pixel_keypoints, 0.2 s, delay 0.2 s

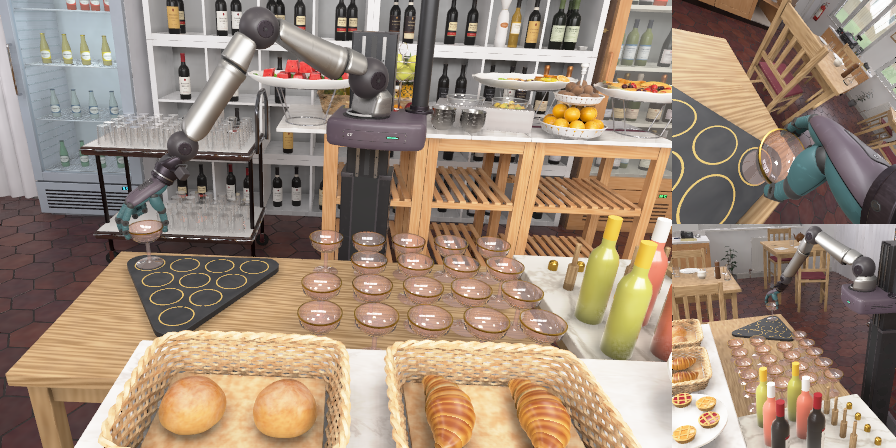R -487 17 1266, -5 91 40, -87 16 -46, 75, tips 15 1 125, 24 91 125, 6 91 125, -10 43 56, -22 42 51. Base. Camera 639, 4 -92 -39

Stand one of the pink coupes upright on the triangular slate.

R305442500333503504286514496t501487498i500513500m500514500r500498503l501498502
